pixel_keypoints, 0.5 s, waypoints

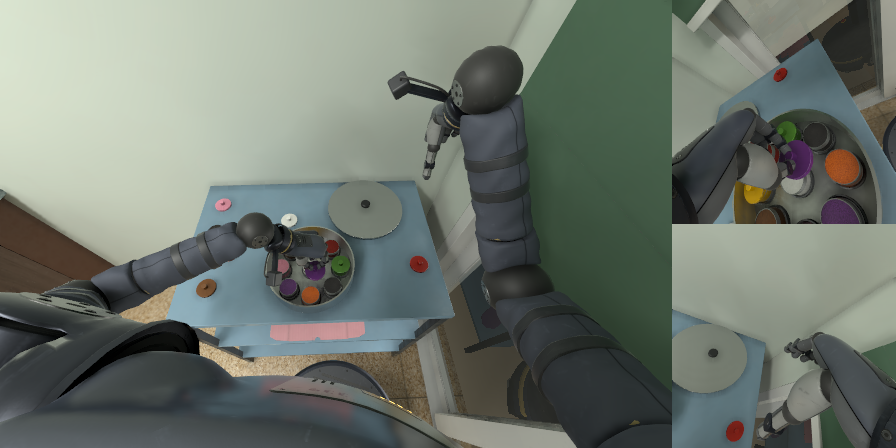R 193 -145 523, 0 57 82, 27 -79 55, 96, tips 15 -12 123, 21 106 124, 4 106 125, -13 107 122, -28 104 102. L -57 113 675, 0 57 82, -97 22 -15, 0, tips 14 -37 123, 17 -59 125, 6 -45 63, -10 -43 56, -22 -42 51. Base. Camera 719, 0 -57 -82

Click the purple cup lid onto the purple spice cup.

R613310500 L439548484444580487452579484t505473488i504527487m500500500r500499500l501501500 B500500500
